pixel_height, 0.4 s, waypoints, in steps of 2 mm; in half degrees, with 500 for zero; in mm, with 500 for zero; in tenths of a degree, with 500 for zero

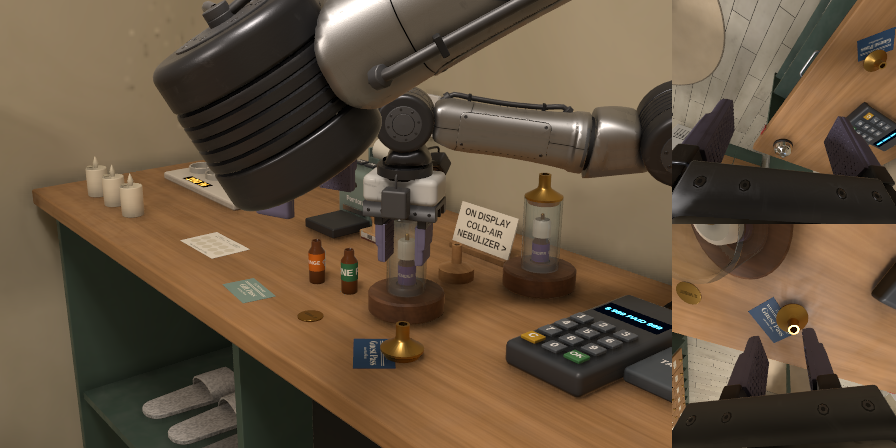R 82 388 1068, 0 100 0, 93 0 -36, 38. L -31 234 820, 0 100 0, 55 0 84, 94. Base. Camera 1420, 0 31 95, 100 1 0

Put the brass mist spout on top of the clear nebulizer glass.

R402306484500500500500 L306189593 B500500500
